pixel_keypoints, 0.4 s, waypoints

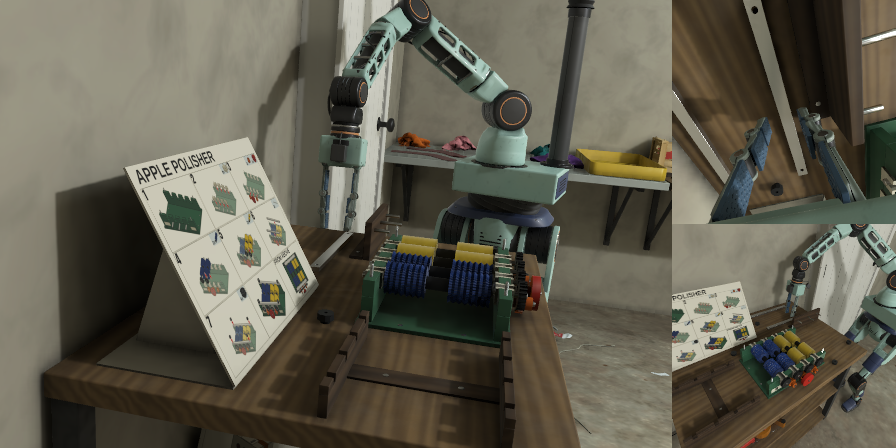R 1 -9 1447, -10 99 10, 97 12 -22, 40. Base. Camera 400, 7 -97 -23

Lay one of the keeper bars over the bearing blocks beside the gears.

R503443503484521503510526503 B500500500
